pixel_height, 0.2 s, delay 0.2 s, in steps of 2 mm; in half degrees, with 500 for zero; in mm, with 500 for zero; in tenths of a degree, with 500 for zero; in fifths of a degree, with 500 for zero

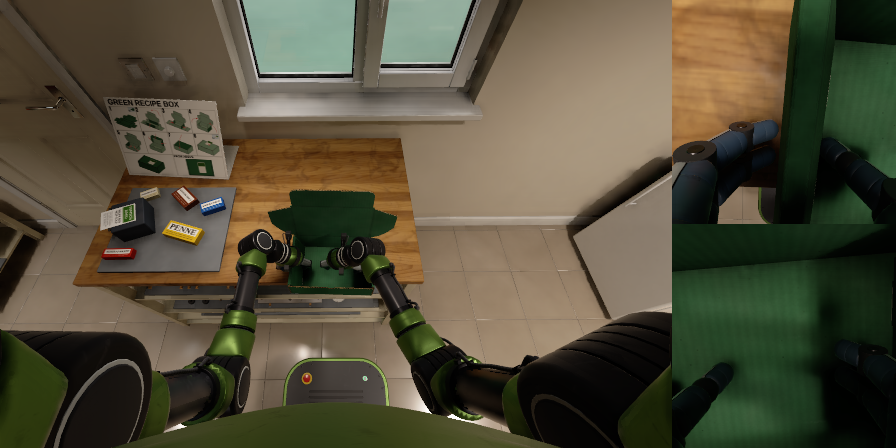R 19 932 370, 3 98 17, 100 -2 -2, 80, tips 0 -49 146, 12 47 147, -12 48 146. L -145 930 373, 0 99 14, 100 0 -3, 33, tips 0 36 146, 12 -13 147, -12 -13 147. Base. Head 0 60. Camera 1772, 0 86 50, 100 0 0

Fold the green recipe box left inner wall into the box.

R341268414499500496499t500499501i500500500m500495501 L292265420500500500482t500500500i500508500m500508500 B500500500 E500500
